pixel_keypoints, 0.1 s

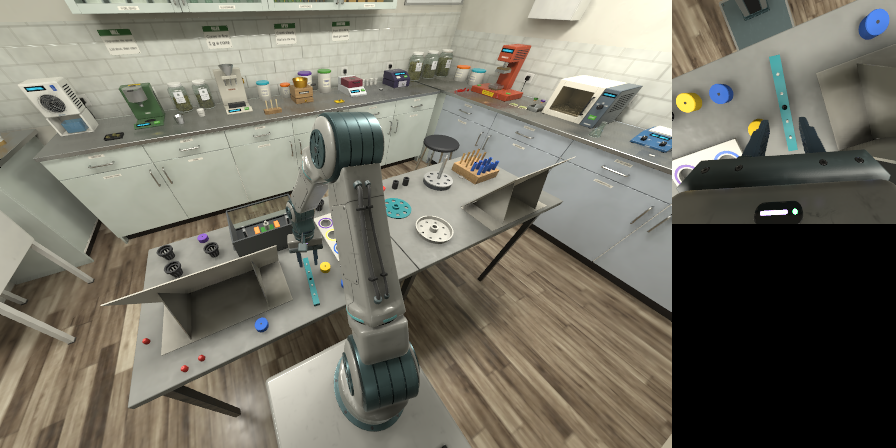R -99 137 803, 3 81 58, -98 13 -13, 42. Base. Camera 1622, 0 -71 -71

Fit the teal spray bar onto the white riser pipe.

R471530520482563523466569519 B500500500
